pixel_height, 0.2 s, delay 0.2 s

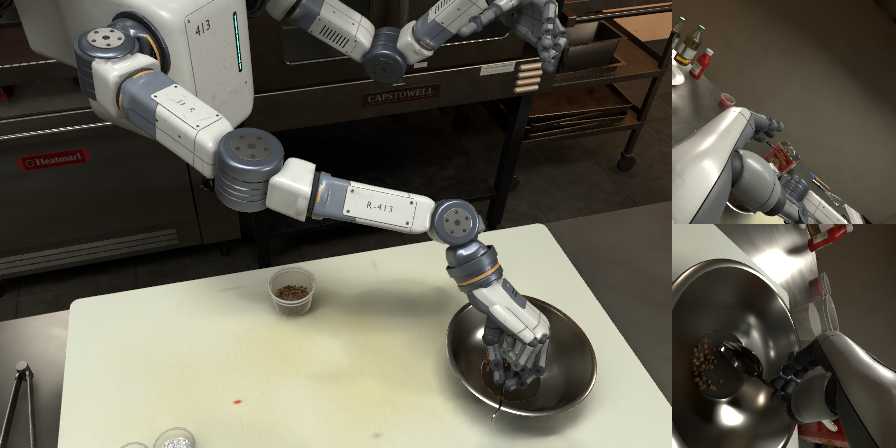R 232 710 465, -11 89 -44, 93 -7 -36, 0, tips 15 40 124, 23 52 125, 6 52 125, -11 43 56, -22 42 51. L 231 393 784, -58 13 -81, -80 11 59, 96, tips 15 12 123, 21 -106 124, 4 -106 125, -13 -107 122, -28 -104 102. Camera 785, 1 69 73, 100 -1 0

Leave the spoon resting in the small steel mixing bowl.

R505378069t500517493i499492497m500493496r500500500l501500501 L505037392
